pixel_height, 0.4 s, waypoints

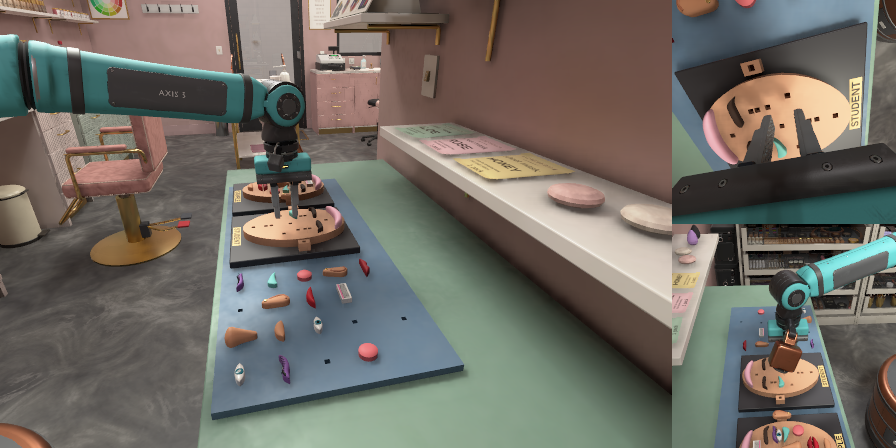R -110 327 743, 0 100 0, -97 0 -23, 26. Camera 418, 0 43 90, 100 1 0

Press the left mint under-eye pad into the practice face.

R270247077500501500500
